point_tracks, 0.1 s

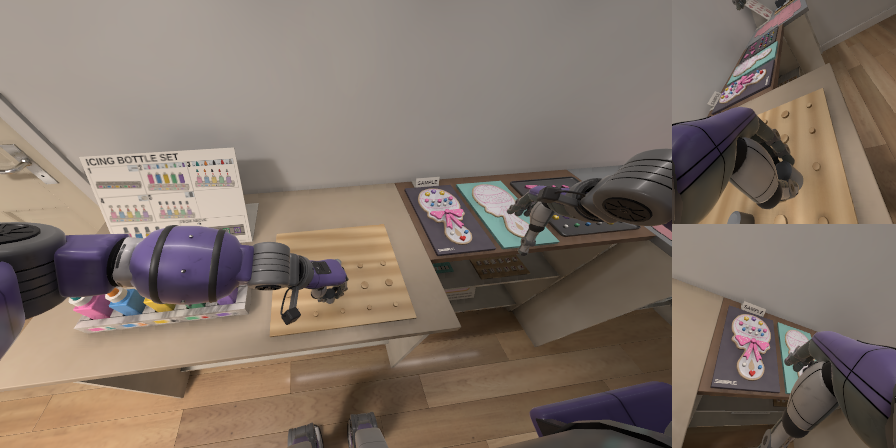R 394 10 482, 0 66 75, 34 -70 63, 96, tips 15 -12 123, 21 106 124, 4 106 125, -13 107 122. L -13 174 549, 0 66 75, -88 35 -31, 17, tips 15 -29 124, 23 -61 126, 5 -62 125, -10 -40 60. Base. Camera 1429, 0 -66 -75
0: (560.1, 183.0, 0.392)
1: (523.1, 248.3, 0.446)
2: (513.8, 209.5, 0.518)
3: (0.015, -0.012, 0.123)
4: (0.021, 0.106, 0.124)
5: (0.004, 0.106, 0.125)
6: (-0.013, 0.107, 0.122)
10: (328.6, 268.9, 0.459)
11: (322.8, 297.3, 0.543)
12: (336.4, 290.4, 0.555)
13: (0.015, -0.029, 0.124)
14: (0.023, -0.061, 0.126)
15: (0.005, -0.062, 0.125)
16: (-0.010, -0.040, 0.060)
base: (0.000, 0.000, 0.000)

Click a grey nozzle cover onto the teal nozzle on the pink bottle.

0: (560.2, 182.9, 0.392)
1: (523.1, 248.3, 0.446)
2: (513.8, 209.5, 0.518)
10: (310.2, 255.7, 0.421)
11: (310.2, 287.3, 0.507)
12: (318.9, 282.3, 0.515)
13: (0.019, -0.062, 0.110)
14: (0.020, -0.042, 0.118)
15: (0.005, -0.047, 0.118)
16: (-0.010, -0.041, 0.057)
